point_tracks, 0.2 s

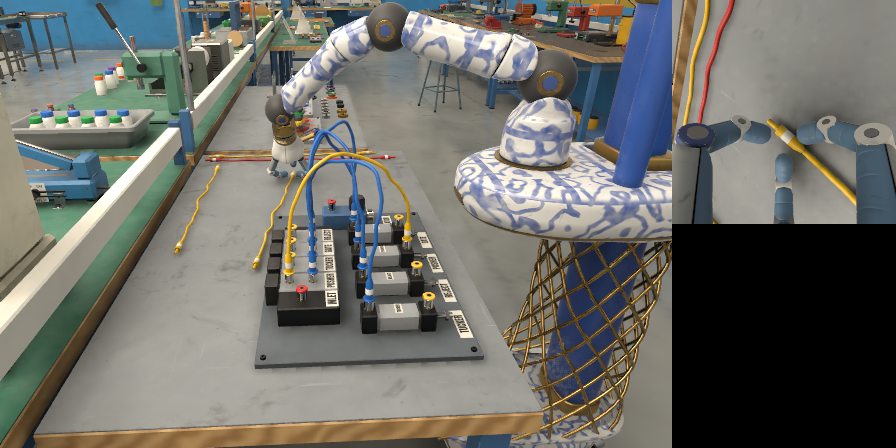R -124 -149 1397, 5 51 86, -5 86 -51, 29, tips 0 -23 133, 19 11 132, -20 11 133. Base. Camera 1309, -1 -89 -45
0: (286.3, 144.0, 1.294)
1: (292.7, 164.4, 1.410)
2: (291.1, 178.2, 1.384)
3: (0.000, -0.023, 0.133)
4: (0.019, 0.011, 0.132)
5: (-0.020, 0.011, 0.133)
base: (0.000, 0.000, 0.000)

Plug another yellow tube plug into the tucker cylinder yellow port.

0: (286.6, 148.4, 1.300)
1: (292.8, 168.4, 1.415)
2: (291.3, 182.2, 1.390)
